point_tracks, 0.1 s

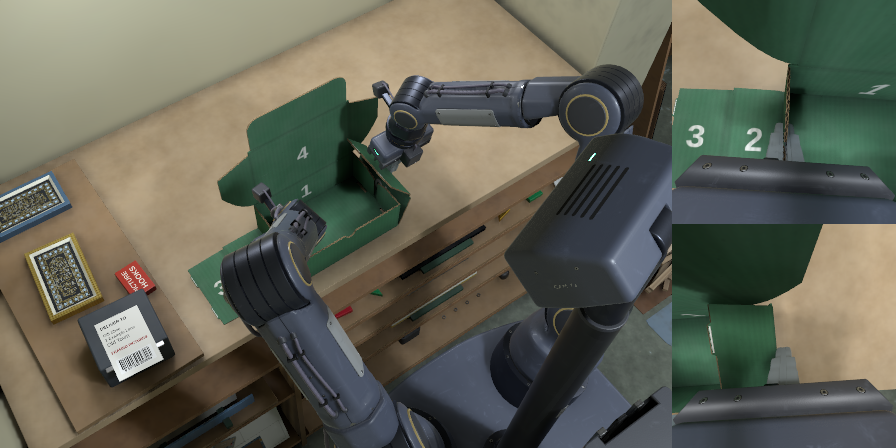R 106 -112 1457, -11 39 91, 82 -48 30, 0. L -114 42 1436, -25 17 95, 83 -46 30, 3. Base. Camera 1239, -1 -55 -83
0: (402.1, 133.0, 1.348)
1: (386.1, 166.7, 1.454)
2: (394.5, 161.9, 1.460)
10: (286.4, 235.3, 1.322)
11: (279.5, 242.3, 1.440)
12: (269.2, 248.0, 1.433)
base: (0.000, 0.000, 0.000)

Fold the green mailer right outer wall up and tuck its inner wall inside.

0: (398.0, 140.1, 1.325)
1: (368.0, 171.6, 1.429)
2: (393.6, 157.2, 1.448)
10: (285.8, 241.9, 1.335)
11: (278.9, 248.8, 1.452)
12: (269.6, 253.8, 1.446)
